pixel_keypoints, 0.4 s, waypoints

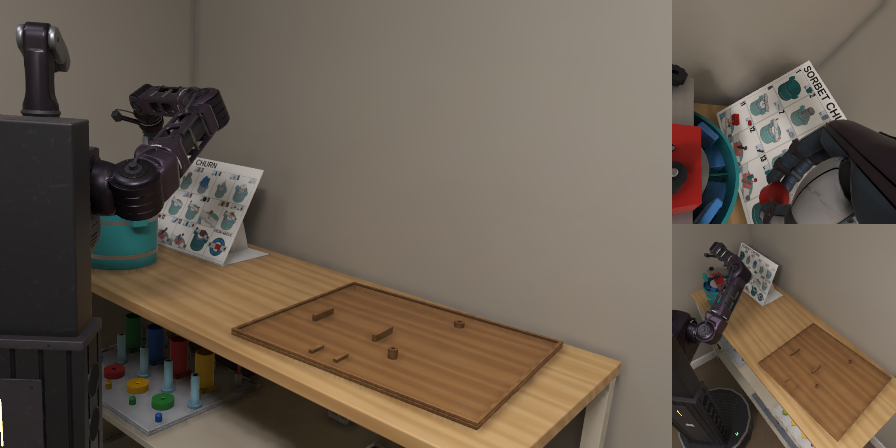R -500 -166 1752, -7 97 25, 2 -25 97, 14, tips 13 24 104, 21 50 105, 6 52 105, -8 36 47, -19 35 42. Base. Camera 547, 7 -97 -22

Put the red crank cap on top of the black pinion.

R288344490288411494290409486t501515496i498492497m499492497r500499501l500500500 B500500500
